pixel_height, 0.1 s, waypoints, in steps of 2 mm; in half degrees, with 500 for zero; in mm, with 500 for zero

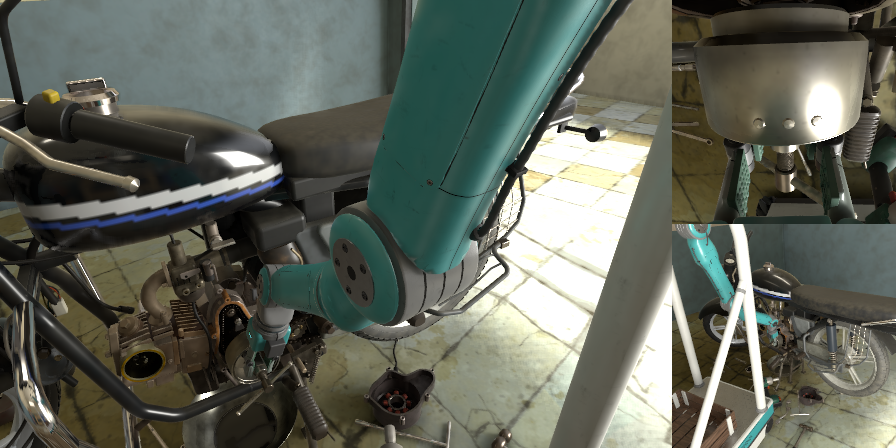R -197 661 586, -33 94 7, 84 26 48, 29. Camera 1039, -3 49 87, 100 5 0

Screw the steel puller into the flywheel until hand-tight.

R258364189480500535471
